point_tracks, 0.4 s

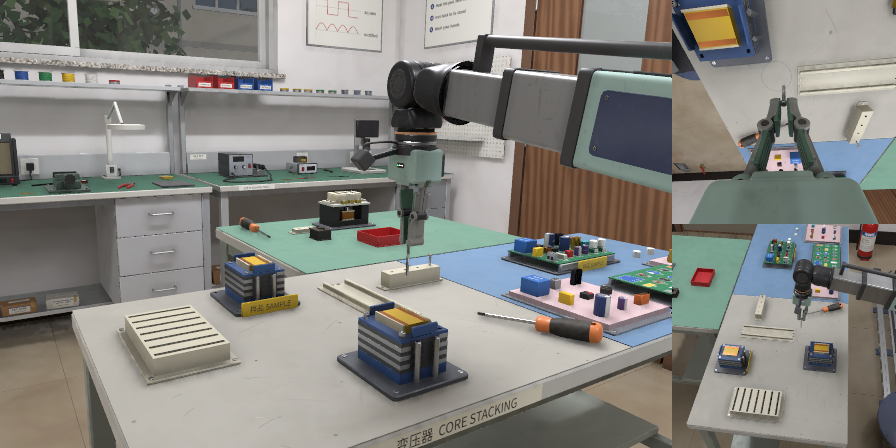R 119 17 859, -1 98 19, -48 -17 86, 8. Base. Camera 343, 2 -98 -19
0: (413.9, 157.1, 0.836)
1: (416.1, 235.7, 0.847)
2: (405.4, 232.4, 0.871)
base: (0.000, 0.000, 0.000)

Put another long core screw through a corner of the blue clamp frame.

0: (410.2, 173.4, 0.769)
1: (410.9, 258.0, 0.783)
2: (402.1, 254.9, 0.800)
